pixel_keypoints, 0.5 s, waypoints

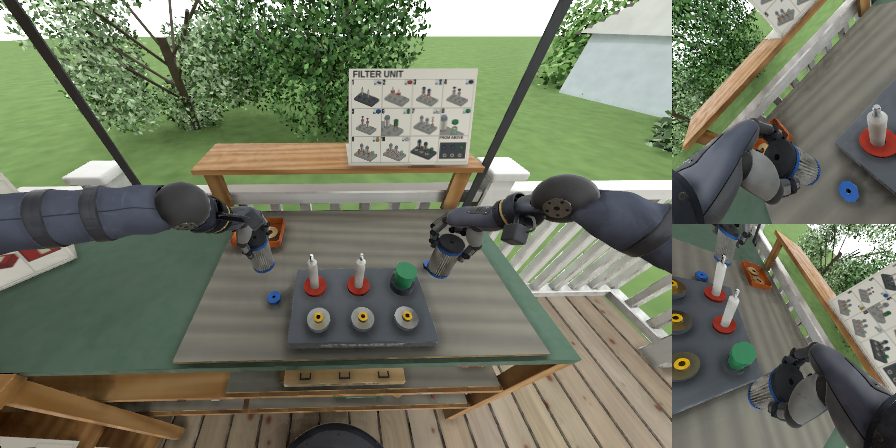R 263 59 521, 0 74 67, -65 -51 56, 46, tips 15 17 124, 24 79 125, 5 78 125, -10 41 57, -22 41 52. L -194 51 546, 1 74 67, -22 66 -72, 46, tips 15 -17 124, 24 -78 125, 6 -78 125, -10 -41 57, -22 -41 52. Base. Head 3 42. Camera 1410, 0 -74 -67

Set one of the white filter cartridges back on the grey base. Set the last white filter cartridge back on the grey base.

R589414331586499382561491336t503538487i498478496m500480494r500501499l500500500 L442420298447511334457486326t504461487i497522495m500520494r500497498l500499499 B500500500
